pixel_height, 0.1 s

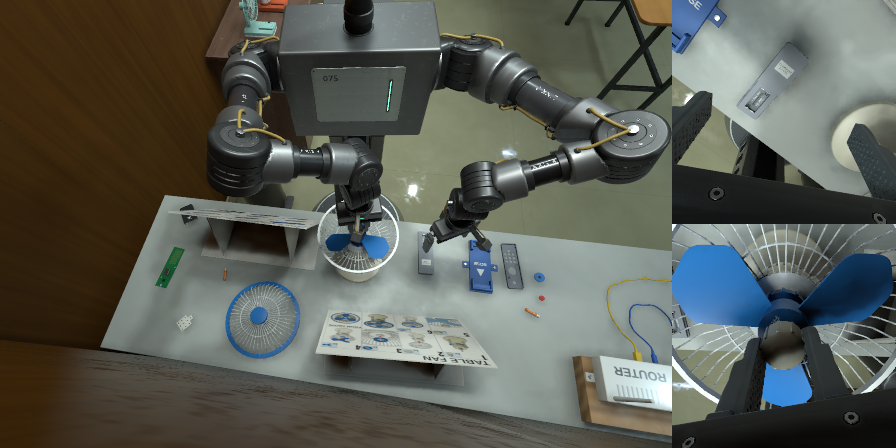R 22 827 381, 0 100 0, -99 0 -12, 31. L 266 862 353, 0 100 -1, -93 0 -37, 110. Base. Camera 1095, -4 90 43, 100 5 0

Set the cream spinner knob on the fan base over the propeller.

R357228262500500500469 L444239233500500500500 B500500500
